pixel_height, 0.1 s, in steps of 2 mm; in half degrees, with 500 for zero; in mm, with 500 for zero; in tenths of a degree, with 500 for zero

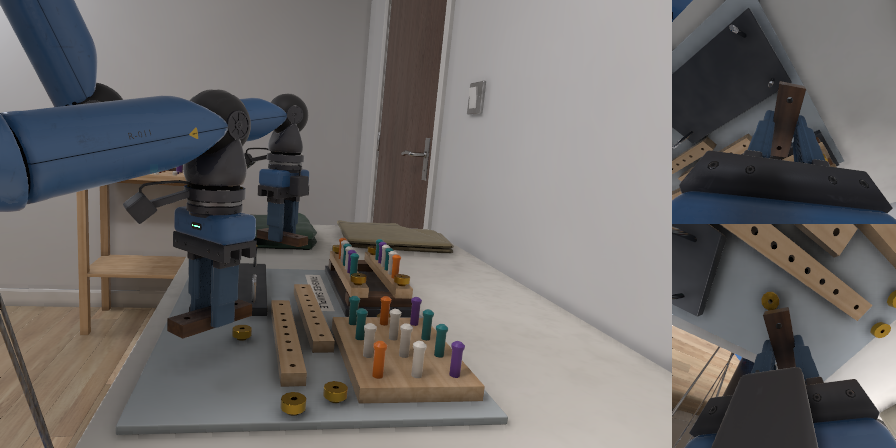R -135 220 564, 0 100 0, 79 0 -62, 29. L -90 192 918, 0 100 0, 55 -1 83, 29. Base. Camera 1067, 1 18 98, 100 -7 0

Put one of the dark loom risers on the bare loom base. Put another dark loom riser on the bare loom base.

R226282433499529501471 L267230439500460500471 B500500500
